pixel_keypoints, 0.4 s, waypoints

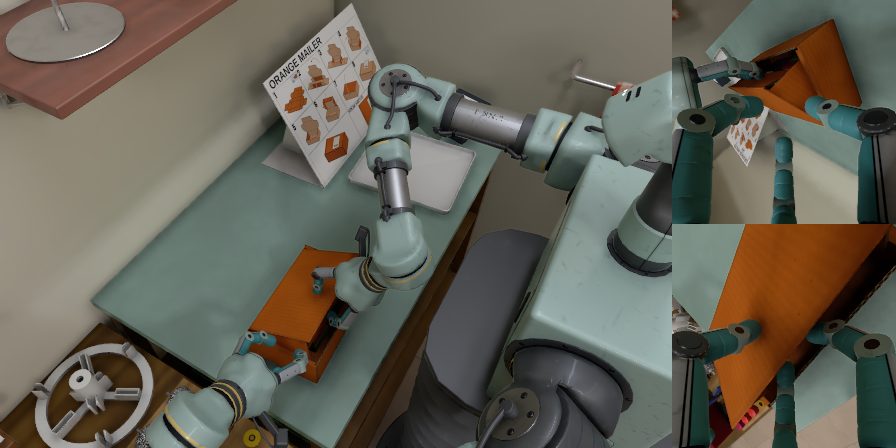R -8 141 952, -46 38 80, 77 63 15, 43, tips 0 -31 146, 24 16 146, -24 16 145. L -90 217 829, 37 -14 92, -28 93 25, 43, tips 0 30 146, 25 -15 146, -26 -15 147. Base. Camera 933, -1 -64 -76

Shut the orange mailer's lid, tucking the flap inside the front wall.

R527586504485600505505624503t500503499i500498500m500497500 L404745500438724501449670499t500500500i500500500m500500500 B500500500
